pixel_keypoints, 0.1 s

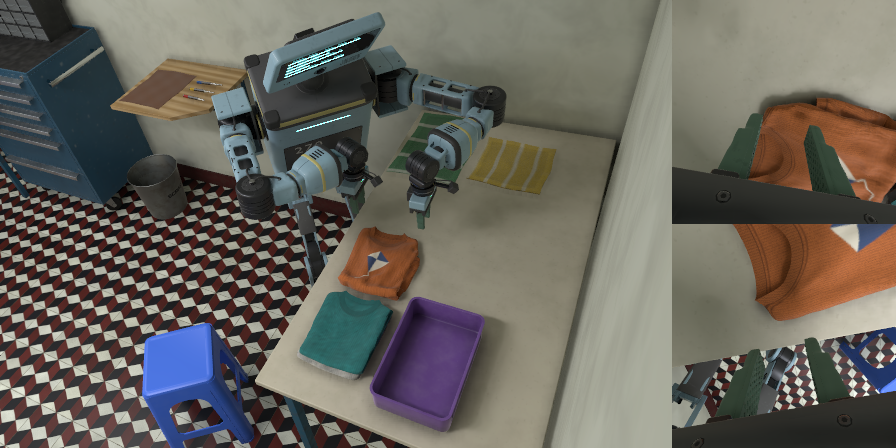R 70 -61 1751, 13 70 70, -41 68 -60, 39. L 262 -14 1670, 13 69 71, -40 69 -60, 40. Base. Camera 2118, -13 -70 -70

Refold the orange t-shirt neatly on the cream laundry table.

R520434494527470492521485495 L581454497580507499585490496 B500500500
